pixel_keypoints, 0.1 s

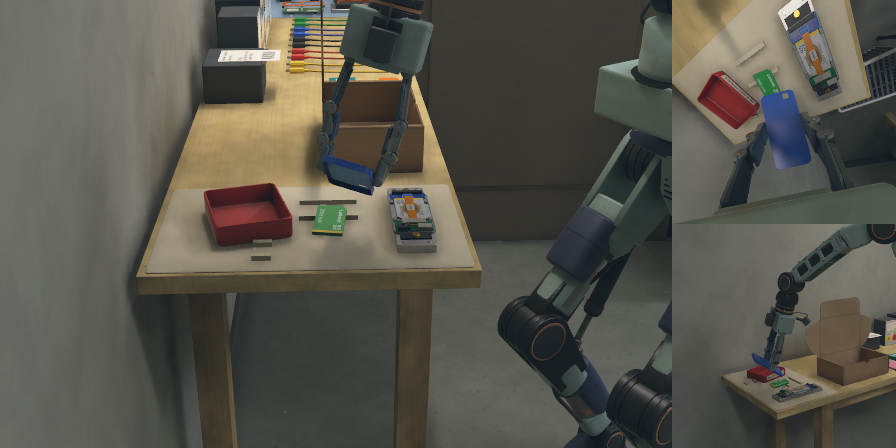R 22 -78 1083, -25 93 28, 95 29 -12, 58. Camera 524, -1 -90 -44

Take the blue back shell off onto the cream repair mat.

R537273491482404481534423507
